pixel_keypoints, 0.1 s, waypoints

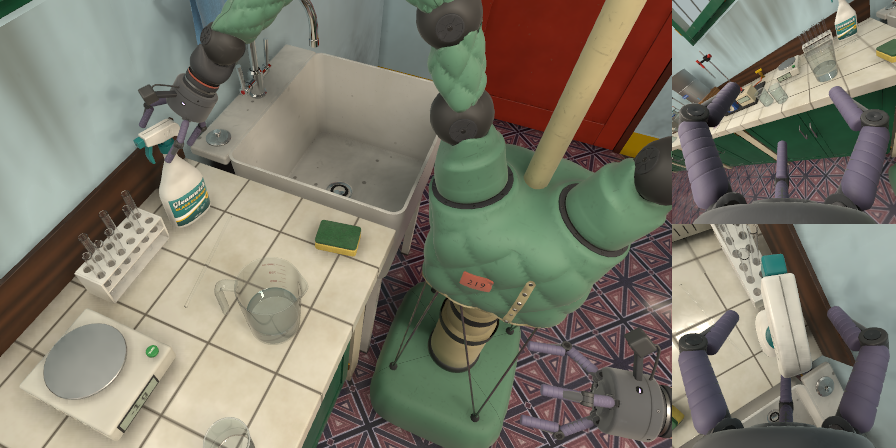R -344 -162 950, -59 67 46, -80 -58 -18, 102. L 259 215 627, -97 -15 19, 24 -72 65, 102. Camera 865, 1 -62 -78

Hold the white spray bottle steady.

R357310500348398496314361504 L787766500689695480691782521
